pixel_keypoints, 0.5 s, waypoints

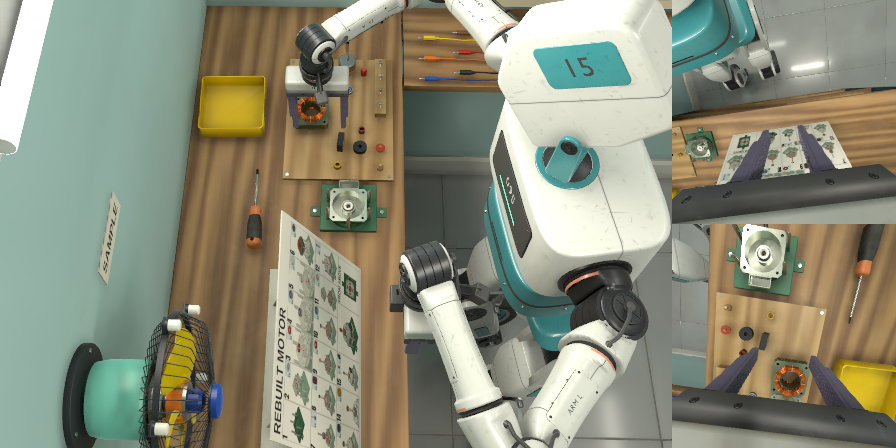R -36 -229 1811, 1 47 88, -100 -1 2, 94. L 127 179 1366, 0 46 89, -2 89 -46, 51. Base. Camera 1578, -1 -46 -89

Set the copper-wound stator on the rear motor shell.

R472262516499312516449312515 L580618500 B500500500
